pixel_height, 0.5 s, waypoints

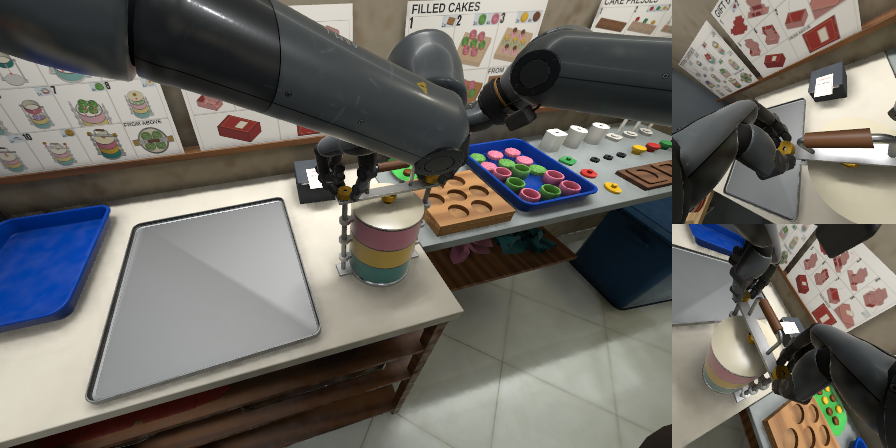R 174 289 437, 0 100 0, -79 0 61, 19, tips 16 28 123, 25 64 124, 6 63 124, -13 40 60. L 18 289 391, -1 100 -1, 76 0 -65, 19, tips 16 -30 123, 25 -65 124, 6 -64 124, -13 -40 61. Base. Head -7 43. Camera 512, 0 69 73, 100 0 0

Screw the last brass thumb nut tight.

R431172223500585500486t502515496i500495499m500493498r500501497 L346188224500611499486t502490497i500506498m500506498r500499496 B500500500
